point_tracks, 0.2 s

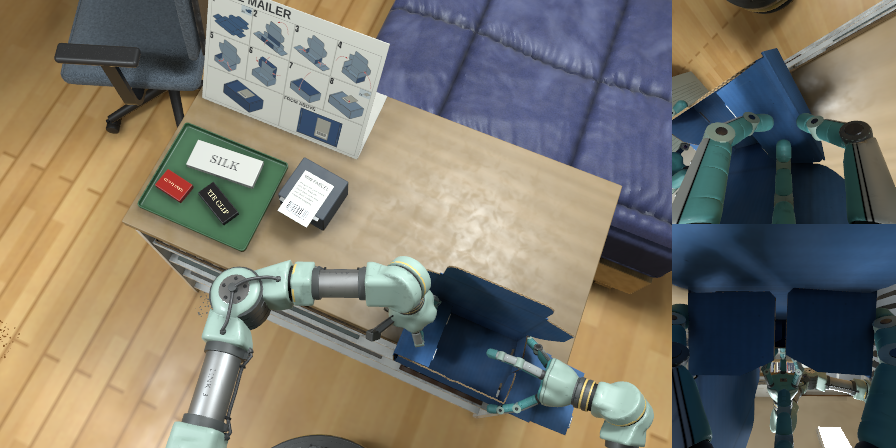R 333 285 1223, -83 -22 52, -55 51 -66, 142, tips 0 -98 137, 80 49 139, -59 34 147. L 165 201 1227, 23 42 88, -89 -29 36, 29, tips 0 24 145, 19 -11 146, -19 -11 146. Base. Camera 2052, 0 -34 -94
0: (559.2, 384.7, 1.161)
1: (513.2, 337.9, 1.277)
2: (483.6, 391.0, 1.170)
3: (0.000, -0.098, 0.137)
4: (0.080, 0.049, 0.139)
5: (-0.059, 0.034, 0.147)
10: (409.3, 303.9, 1.122)
11: (405.0, 317.3, 1.236)
12: (427.5, 325.7, 1.218)
13: (0.000, 0.024, 0.145)
14: (0.019, -0.011, 0.146)
15: (-0.019, -0.011, 0.146)
base: (0.000, 0.000, 0.000)

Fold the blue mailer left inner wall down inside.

0: (559.2, 384.5, 1.162)
1: (513.0, 337.9, 1.278)
2: (483.7, 390.8, 1.171)
3: (0.000, -0.094, 0.139)
4: (0.079, 0.045, 0.141)
10: (404.2, 303.5, 1.133)
11: (401.0, 317.7, 1.250)
12: (432.6, 328.9, 1.218)
13: (0.000, 0.031, 0.147)
14: (0.031, -0.018, 0.146)
15: (-0.031, -0.018, 0.146)
